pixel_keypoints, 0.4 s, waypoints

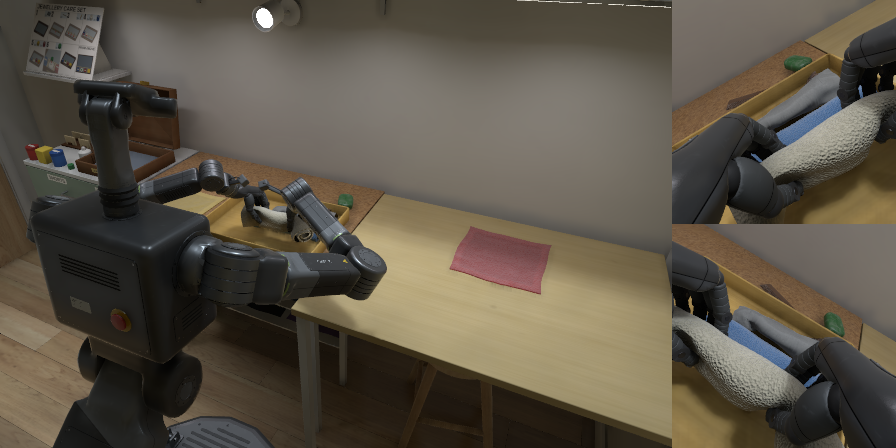R -134 3 1430, -24 75 62, 28 -56 78, 15, tips 16 29 124, 21 61 126, 4 59 126, -13 54 122, -28 54 109. L -237 -21 1470, 26 87 43, -53 50 -68, 14, tips 18 -31 125, 21 -61 125, 4 -58 126, -13 -54 122, -28 -54 109. Base. Camera 1602, -1 -84 -54

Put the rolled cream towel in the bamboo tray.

R464464511456512514458506506t500510497i500492498m500496498r500499499l500500500 L413447511424499513428495507t497489497i500506498m500505498r500502499l500500500 B500500500
